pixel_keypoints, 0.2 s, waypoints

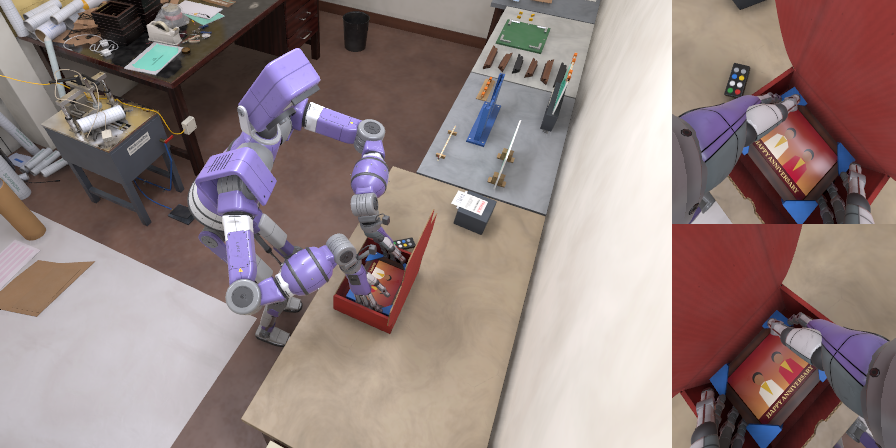R 122 176 1392, 47 1 88, 3 100 -2, 39, tips 69 87 87, 40 137 99, 5 145 111, -23 135 107. L 143 138 1418, -10 99 8, -63 -1 -77, 38, tips 69 -88 86, 40 -136 103, 4 -145 111, -22 -136 106. Base. Camera 1269, 1 -64 -77

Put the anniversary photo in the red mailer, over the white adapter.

R522593504537569503538601506t500500500i489508494m499501499r499505496 L550511510538566504548565510t501499500i489490492m499497497r496499499 B500500500
